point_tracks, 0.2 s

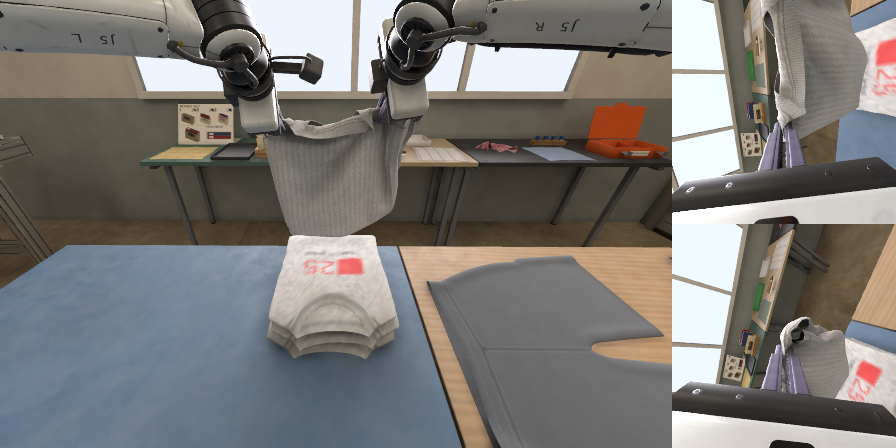R 93 -218 513, -1 -1 100, 15 99 1, 6. L -116 -199 521, -1 0 100, 11 99 0, 6. Base. Head 0 31. Camera 515, 0 -85 -52
0: (397.0, 80.0, 0.393)
1: (381.1, 106.3, 0.513)
2: (383.0, 119.5, 0.513)
10: (260.8, 94.4, 0.401)
11: (277.8, 130.4, 0.521)
12: (276.4, 117.5, 0.521)
base: (0.000, 0.000, 0.000)
head: (-0.001, 0.549)

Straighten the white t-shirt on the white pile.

0: (395.3, 102.2, 0.412)
1: (381.1, 123.6, 0.532)
2: (381.6, 136.2, 0.532)
10: (257.6, 90.7, 0.401)
11: (274.8, 127.9, 0.520)
12: (274.3, 115.2, 0.521)
